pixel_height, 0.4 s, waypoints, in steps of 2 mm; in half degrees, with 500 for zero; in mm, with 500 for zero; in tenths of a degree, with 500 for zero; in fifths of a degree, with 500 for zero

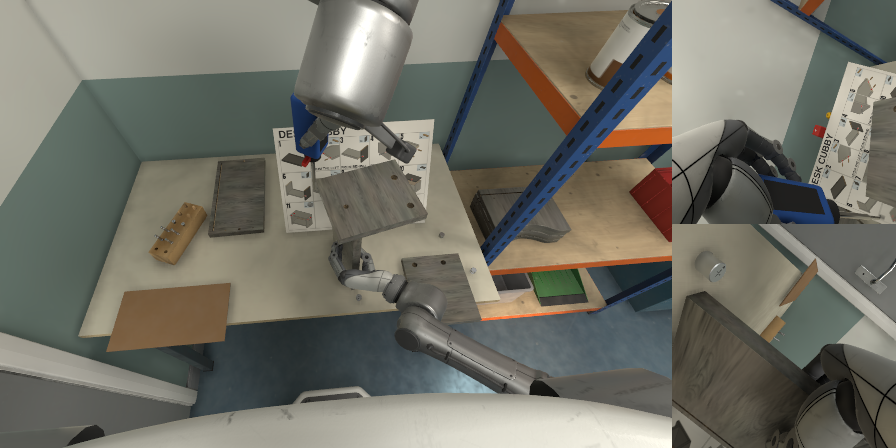R 21 657 380, -31 -1 95, -95 8 -31, 11, tips 16 33 134, 25 61 135, 8 61 135, -11 60 131. L -31 308 386, -44 86 25, -31 12 -94, 35, tips 14 -20 134, 32 -69 135, 7 -73 135, -11 -72 131. Base. Head -5 56. Camera 1585, 0 83 56, 100 0 0

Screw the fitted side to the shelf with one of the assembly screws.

R344244464500500499489t504556465i493465478m498485492r500492496 L270139623508479505485t503439469i490527488m499520491r500510496 B500500500
